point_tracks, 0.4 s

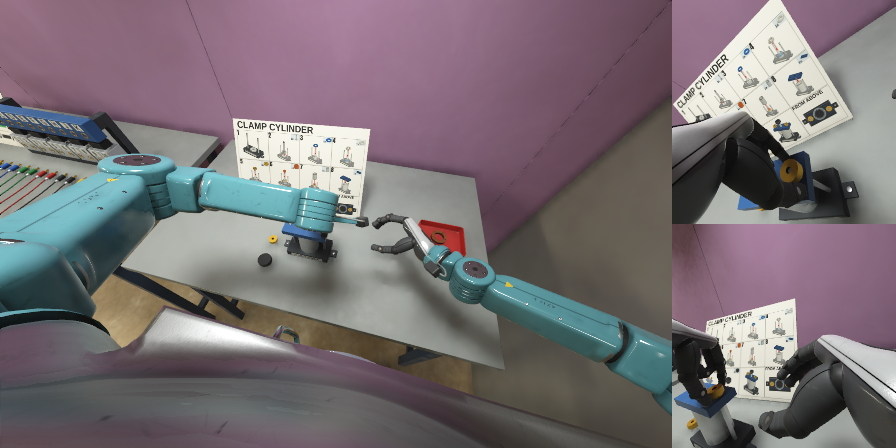R 105 30 569, -83 11 54, 15 -90 41, 46, tips 15 17 125, 21 77 125, 4 77 125. L -36 7 599, 0 59 81, 18 80 -58, 19, tips 15 -23 125, 15 -71 125, 7 -44 74. Base. Head 14 54. Camera 634, 0 -58 -81
0: (425.9, 230.5, 0.504)
1: (375.2, 246.9, 0.556)
2: (377.1, 223.0, 0.583)
3: (0.015, 0.017, 0.125)
4: (0.021, 0.077, 0.125)
5: (0.004, 0.077, 0.125)
10: (318.7, 194.5, 0.502)
11: (322.6, 231.4, 0.588)
12: (320.4, 219.6, 0.611)
13: (0.015, -0.023, 0.125)
14: (0.015, -0.071, 0.125)
15: (0.007, -0.044, 0.074)
base: (0.000, 0.000, 0.000)
head: (0.249, 0.948)

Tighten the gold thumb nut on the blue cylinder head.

0: (426.0, 230.6, 0.505)
1: (375.2, 247.1, 0.556)
2: (377.2, 223.0, 0.583)
3: (0.015, 0.016, 0.125)
10: (319.1, 194.9, 0.503)
11: (322.4, 230.1, 0.592)
12: (321.1, 221.3, 0.609)
13: (0.015, -0.031, 0.125)
14: (0.015, -0.064, 0.125)
